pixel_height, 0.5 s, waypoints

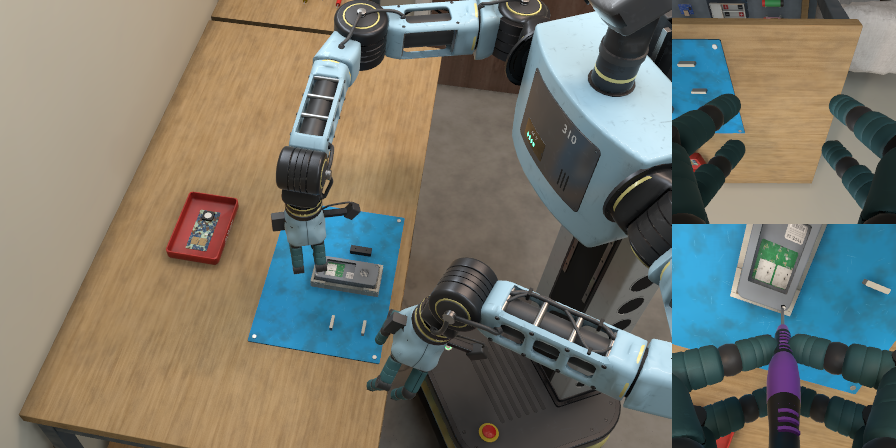R -51 1055 753, 0 100 -2, 17 -2 -99, 3, tips 18 -10 107, 19 9 107, -19 5 109, -19 -5 109. L 77 957 497, -34 94 7, -19 0 -98, 58, tips 19 37 131, 19 -36 131, -19 -37 131, -19 36 131. Base. Camera 1135, 0 79 62, 100 0 0

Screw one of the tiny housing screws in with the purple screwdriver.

R313262083500365501497t499510492i508485487m500483483r500517483 L389364178500500500501t500500500i500500500m500500500r500500500
